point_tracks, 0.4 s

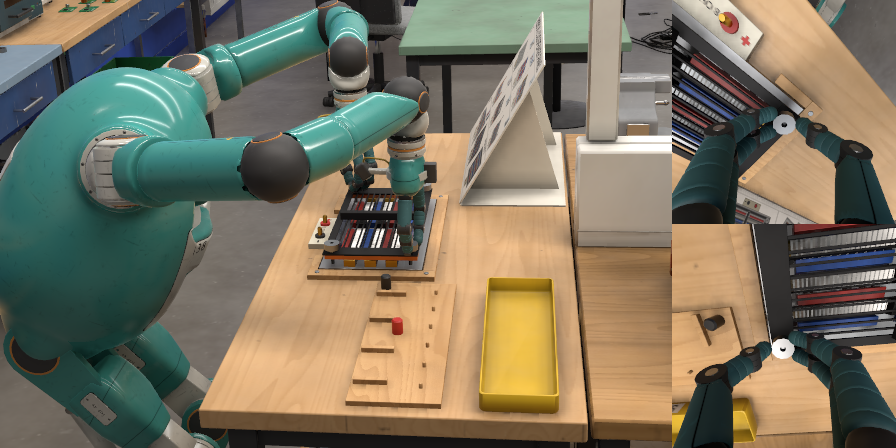R 118 26 1804, 5 92 39, 20 -39 90, 20, tips 0 -22 145, 12 13 146, -12 16 147. L 35 -80 2069, 6 92 39, -47 -32 82, 20, tips 0 22 145, 12 -15 147, -12 -15 147. Base. Camera 779, -6 -92 -39
0: (406.2, 169.0, 1.758)
1: (406.7, 244.0, 1.786)
2: (410.2, 234.0, 1.822)
3: (0.000, -0.022, 0.145)
4: (0.012, 0.013, 0.146)
5: (-0.012, 0.016, 0.147)
10: (350.5, 117.6, 2.021)
11: (348.6, 176.5, 2.085)
12: (359.1, 182.8, 2.052)
13: (0.000, 0.022, 0.145)
14: (0.012, -0.015, 0.147)
15: (-0.012, -0.015, 0.147)
base: (0.000, 0.000, 0.000)

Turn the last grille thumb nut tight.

0: (406.2, 167.9, 1.757)
1: (418.2, 242.0, 1.787)
2: (398.5, 233.9, 1.821)
3: (0.000, -0.023, 0.145)
4: (0.012, 0.021, 0.146)
5: (-0.012, 0.023, 0.147)
10: (350.3, 116.8, 2.021)
11: (342.5, 178.6, 2.073)
12: (365.0, 179.2, 2.063)
14: (0.012, -0.019, 0.147)
15: (-0.012, -0.017, 0.147)
